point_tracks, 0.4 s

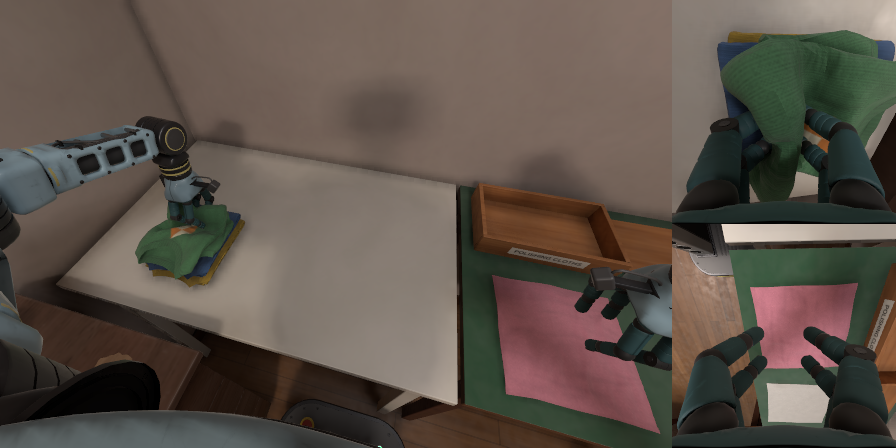R 388 150 395, 0 62 79, 27 -76 59, 40, tips 19 -28 131, 19 28 131, -19 28 131, -19 -28 131. L -350 -15 690, -3 72 69, -22 67 -71, 11, tips 19 15 132, 19 -12 131, -19 -13 131, -19 13 131. Base. Head 14 52. Camera 594, 0 -62 -78
0: (687.0, 292.2, 0.300)
1: (609.7, 348.1, 0.377)
2: (596.5, 307.2, 0.413)
3: (0.019, -0.028, 0.131)
4: (0.019, 0.028, 0.131)
5: (-0.019, 0.028, 0.131)
6: (-0.019, -0.028, 0.131)
10: (179.6, 177.6, 0.607)
11: (193.4, 221.3, 0.679)
12: (200.5, 213.2, 0.701)
13: (0.019, 0.015, 0.132)
14: (0.019, -0.012, 0.131)
15: (-0.019, -0.013, 0.131)
16: (-0.019, 0.013, 0.131)
base: (0.000, 0.000, 0.000)
head: (0.249, 0.899)

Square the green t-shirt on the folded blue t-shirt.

0: (687.0, 292.2, 0.300)
1: (609.7, 348.2, 0.377)
2: (596.4, 307.1, 0.413)
3: (0.019, -0.029, 0.131)
4: (0.019, 0.028, 0.132)
10: (181.7, 177.0, 0.612)
11: (192.9, 223.1, 0.678)
12: (204.8, 209.2, 0.715)
13: (0.019, 0.026, 0.131)
14: (0.019, -0.027, 0.131)
15: (-0.019, -0.026, 0.131)
16: (-0.019, 0.026, 0.131)
